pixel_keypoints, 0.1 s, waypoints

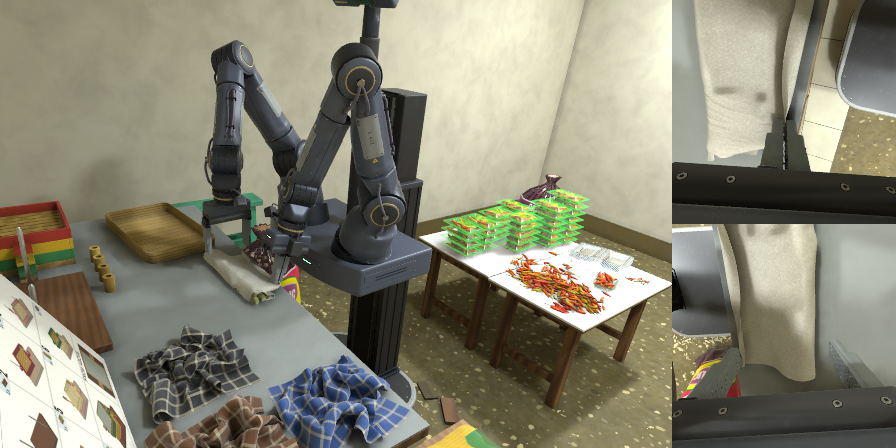R -280 52 1221, -7 92 39, -78 19 -60, 94. L -146 133 1165, -28 94 21, 72 6 69, 2. Base. Camera 1390, 7 -92 -39

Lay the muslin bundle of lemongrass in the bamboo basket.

R389466498409524498369538498 L453511500445579502436579498 B500500500
